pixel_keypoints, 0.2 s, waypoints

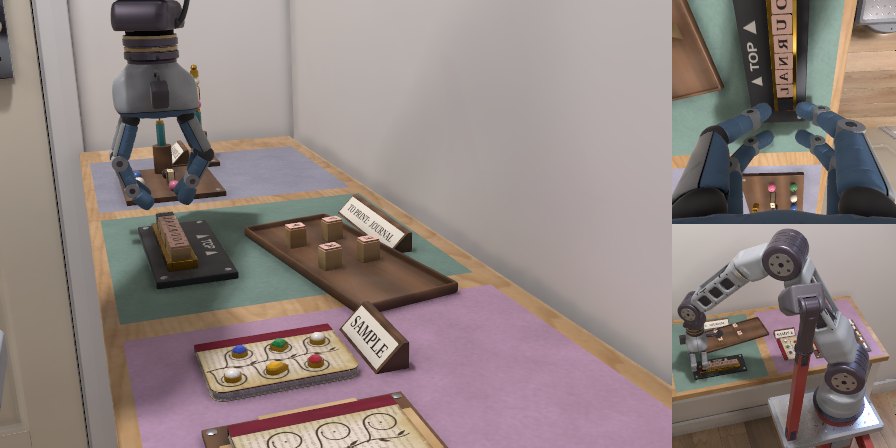R -201 -39 900, 2 95 30, -95 11 -29, 26, tips 18 -21 146, 18 21 147, -18 21 147, -18 -21 147. Camera 288, -1 -95 -30

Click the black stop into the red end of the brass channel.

R320308503346459502310464503i500500500m500500500r500500500
